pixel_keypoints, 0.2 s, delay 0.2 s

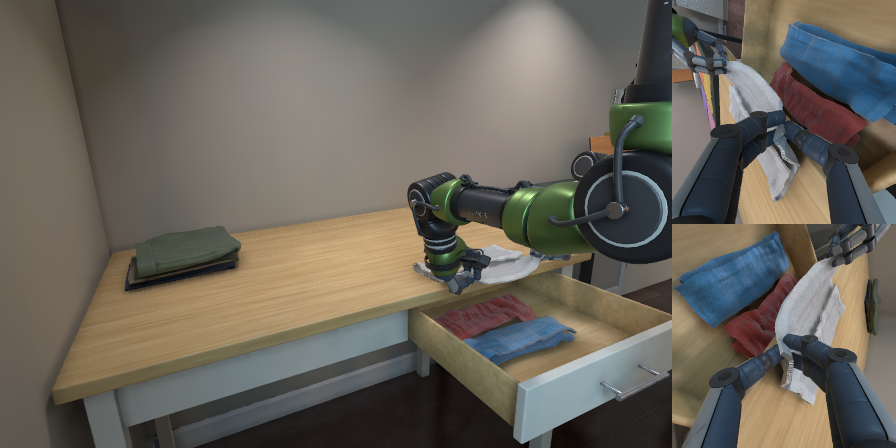R 491 72 903, -74 67 9, -68 -74 -3, 0, tips 0 -6 143, 12 7 145, -12 8 145. L 285 114 798, 62 45 64, -42 88 -21, 0, tips 0 5 142, 12 -7 144, -12 -7 145. Base. Camera 1184, -5 -96 -26

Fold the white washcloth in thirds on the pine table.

R737482504700538505695529508t500521487i500481491m500483491 L604527510627570505628558511t500481489i500515492m500517492 B500500500
